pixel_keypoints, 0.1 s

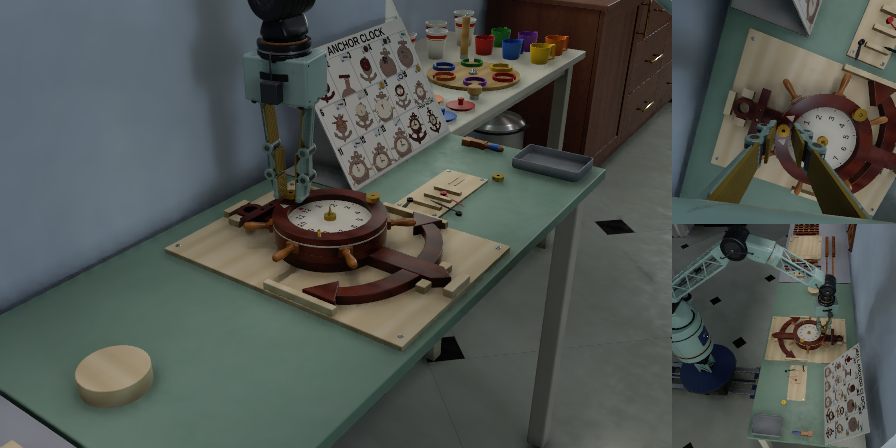R -81 -69 1351, 2 89 46, 91 18 -37, 31. Base. Camera 657, -1 -89 -46

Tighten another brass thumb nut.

R451346500445440494464441506 B500500500
